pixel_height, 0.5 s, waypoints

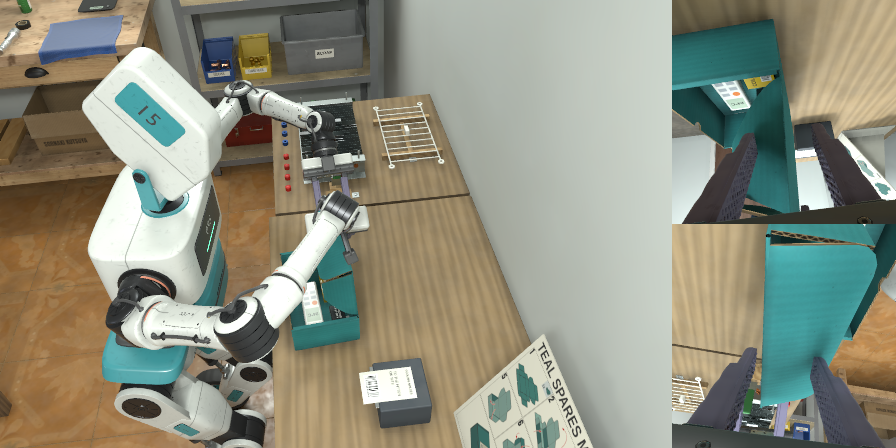R -58 973 982, -9 82 57, -99 0 -16, 56. L -55 1042 1103, 12 64 -76, 99 0 17, 56. Base. Camera 1212, -4 69 72, 100 5 0

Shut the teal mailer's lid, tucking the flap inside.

R313250197500498499506 L320191201500500500500 B500500500
